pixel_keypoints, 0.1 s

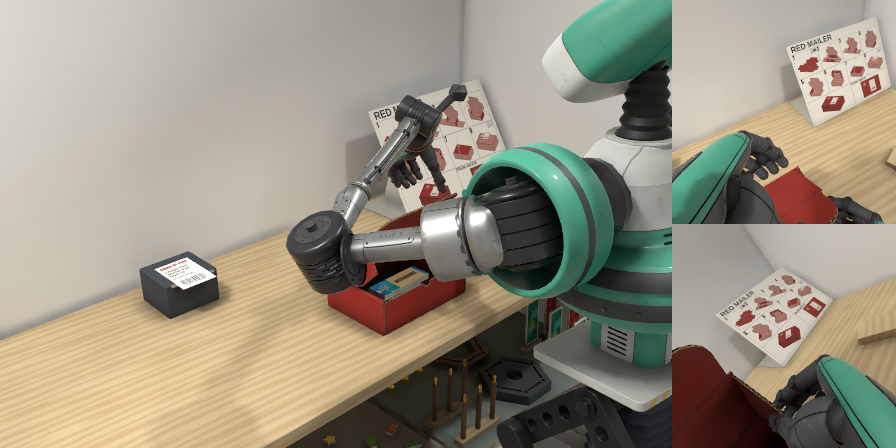R 229 34 1613, -84 8 54, 46 -41 79, 0, tips 18 41 123, 22 54 126, 5 54 126, -11 47 120, -33 53 111. L 178 -83 1523, 42 72 55, 52 31 -80, 62, tips 15 -8 124, 21 -85 125, 4 -86 125, -12 -86 122, -27 -88 109. Base. Camera 1644, -3 -91 -42

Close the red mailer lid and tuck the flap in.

R665518501608528501611522501t502532482i497482492m500487493r500500500l498497499 L565373506599452508576436504t500499500i500500500m500500500r500500500l500501500 B500500500
